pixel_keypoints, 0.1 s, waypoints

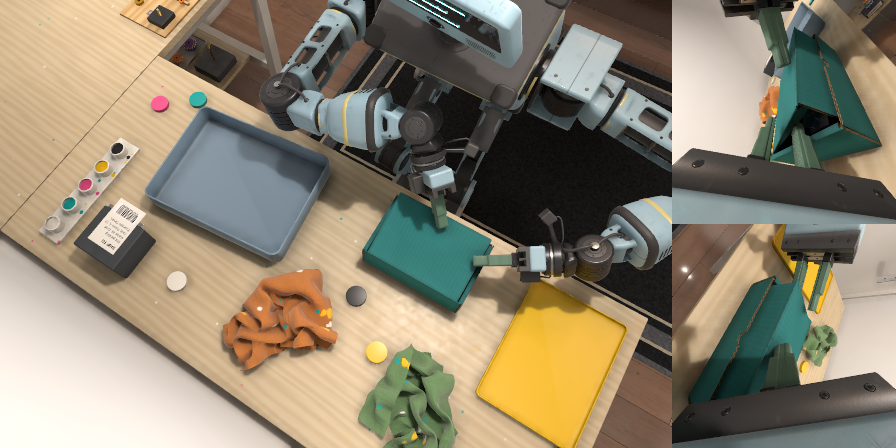R 216 -6 1058, 26 90 36, 19 32 -93, 0. L 291 75 1050, -96 5 29, 29 10 95, 25. Base. Camera 1124, -5 -37 -93

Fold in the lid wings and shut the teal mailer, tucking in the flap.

R592413500602493501605497501 L710561496648563493647563499 B500500500
